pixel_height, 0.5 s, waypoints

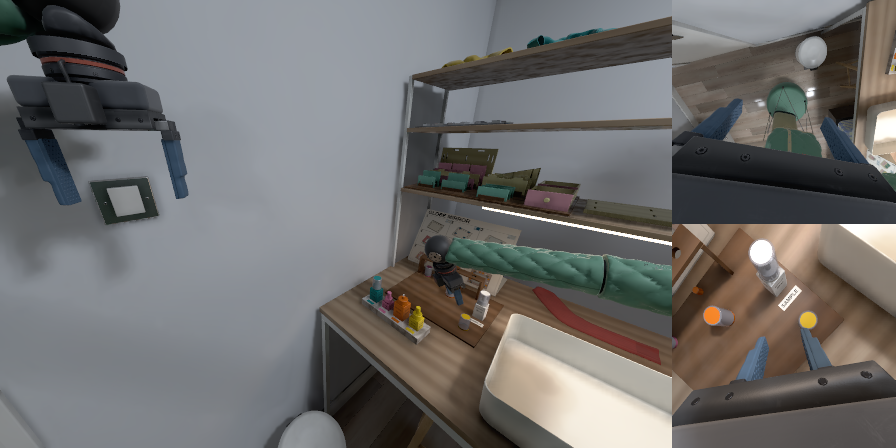R 419 517 649, 43 90 3, 6 0 -100, 46. L -269 63 285, 0 100 0, 96 0 27, 110. Base. Camera 626, 0 35 94, 100 0 0

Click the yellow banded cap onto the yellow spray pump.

R467309082499518491500 L127191563 B500500500
